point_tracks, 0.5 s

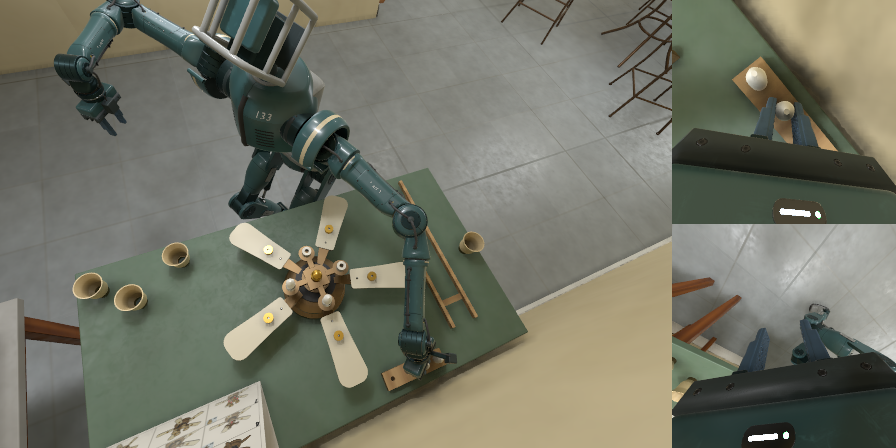R -692 -310 985, -10 42 90, 26 -86 43, 44. L 263 421 930, 33 61 72, -50 76 -42, 22. Base. Camera 1024, 11 -42 -90
0: (93.2, 94.6, 0.877)
1: (110.0, 132.1, 0.971)
2: (121.4, 117.6, 0.999)
10: (417.5, 351.6, 0.844)
11: (420.6, 371.1, 0.921)
12: (426.0, 357.9, 0.938)
base: (0.000, 0.000, 0.000)

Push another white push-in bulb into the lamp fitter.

0: (93.2, 94.6, 0.877)
1: (110.0, 132.1, 0.971)
2: (121.4, 117.5, 0.999)
10: (415.6, 346.0, 0.810)
11: (419.5, 361.3, 0.896)
12: (421.3, 354.4, 0.905)
